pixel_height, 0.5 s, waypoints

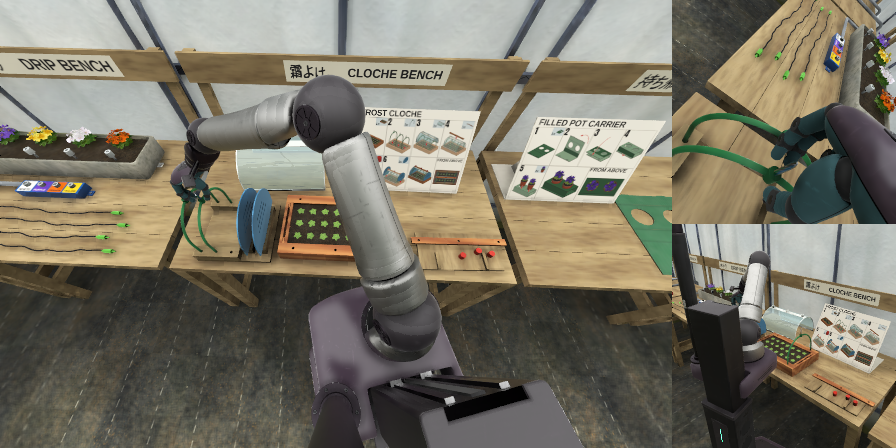R -400 577 434, 0 100 0, -100 0 3, 26, tips 15 27 124, 24 67 125, 7 67 125, -10 40 65, -21 39 59. Base. Camera 787, 0 86 51, 100 0 0

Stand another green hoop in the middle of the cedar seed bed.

R202200191500500500493t500505499i500497499m500497499r500501498l500501498
